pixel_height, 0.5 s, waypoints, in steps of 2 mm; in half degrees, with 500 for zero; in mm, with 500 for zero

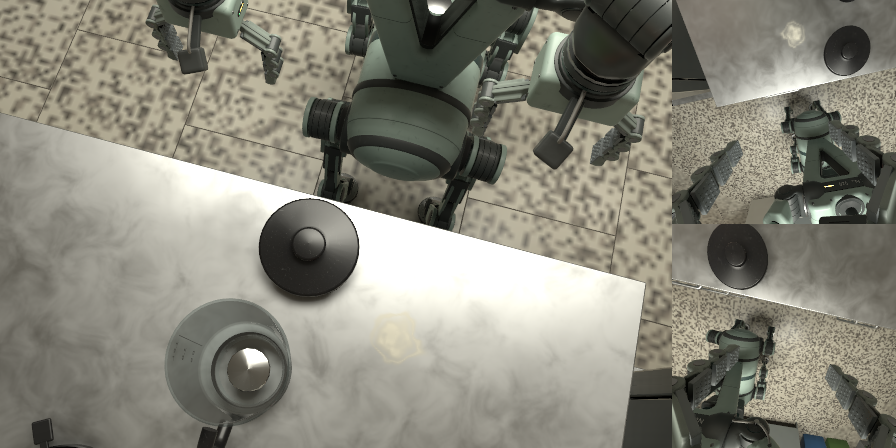R -142 729 418, 0 100 0, -96 0 27, 116. L 218 644 276, 0 100 0, -96 0 27, 116. Camera 1832, 0 96 27, 100 0 0

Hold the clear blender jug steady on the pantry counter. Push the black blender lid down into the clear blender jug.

R219084546490492498500 L517145587492505505460
